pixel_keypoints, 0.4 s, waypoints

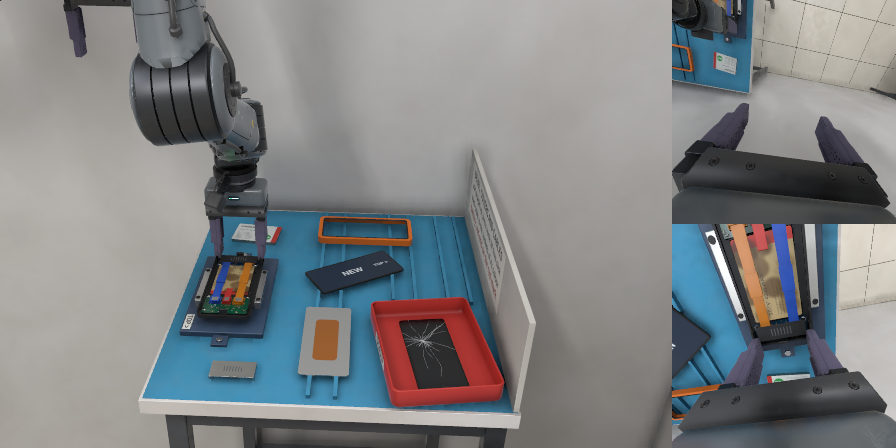R -161 41 1180, -1 87 49, -100 -3 3, 61. L -366 -286 1145, -1 87 49, -100 -3 3, 94. Base. Camera 655, 2 -87 -49

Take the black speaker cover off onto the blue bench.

R400425492426524493382521493 L266132500 B500500500
